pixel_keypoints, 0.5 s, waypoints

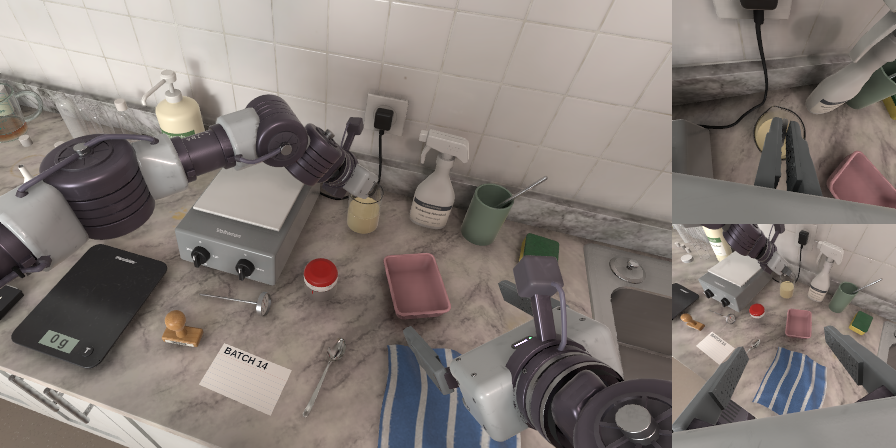R 133 97 427, -17 -14 98, 91 -41 10, 104. L 66 -81 821, 46 11 88, 72 53 -44, 8. Camera 665, 4 -67 -74

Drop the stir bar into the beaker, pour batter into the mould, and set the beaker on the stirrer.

R700721501573676501677599501 L505437533538461526524447531
